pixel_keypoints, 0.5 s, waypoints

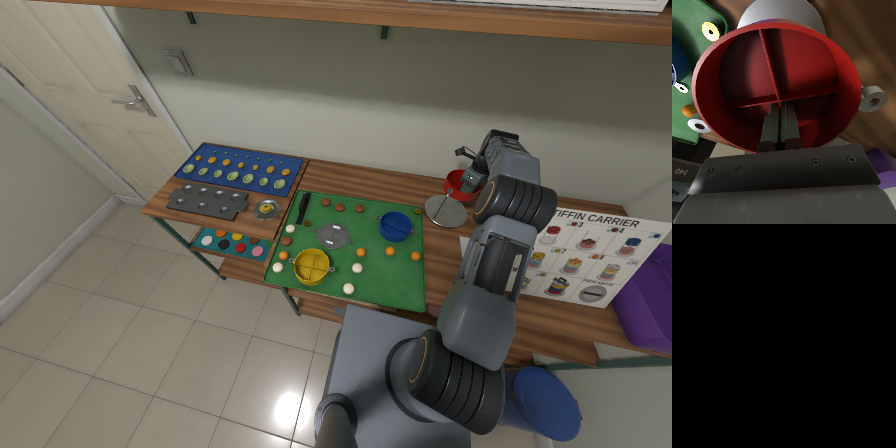R 468 -121 797, 1 57 82, 83 -46 31, 1. Base. Head 14 55. Camera 744, 0 -57 -82

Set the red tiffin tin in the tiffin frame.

R630444621616477609617475605
